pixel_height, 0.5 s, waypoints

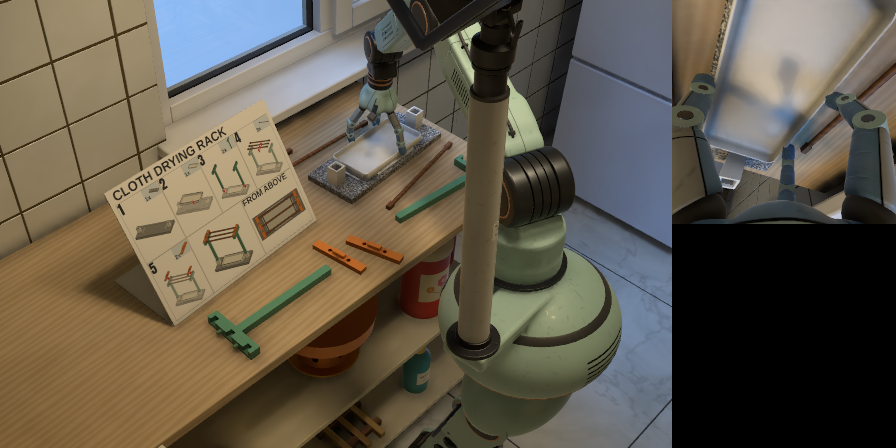R 97 1240 1697, -4 100 1, -75 -4 66, 118, tips 0 -86 144, 46 34 149, -46 35 149. Base. Camera 1289, 0 67 74, 100 0 0

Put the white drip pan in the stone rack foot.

R374135046499500498505t500496499i503502500m497502500 B500500500
